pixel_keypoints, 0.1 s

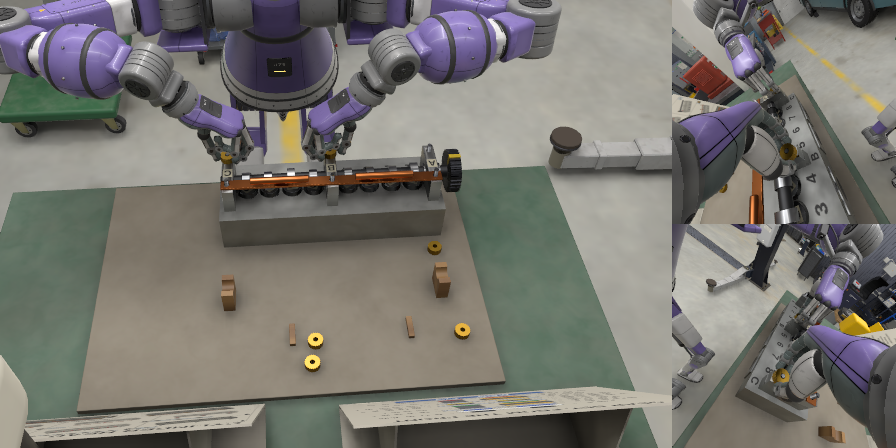R -199 -127 1226, -2 65 76, 100 -2 5, 18, tips 14 31 124, 24 64 126, 6 64 125, -10 41 60. L -9 -135 1236, 1 66 76, 98 -17 13, 25, tips 15 -27 124, 24 -67 126, 6 -67 125, -10 -40 66. Base. Camera 1001, 1 -65 -76

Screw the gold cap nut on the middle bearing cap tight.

R382316499379391503402397496t500499500i500502500m500501500r500500502 L493309499502383502484392497t500495500i500503499m500505500r500500501 B500500500
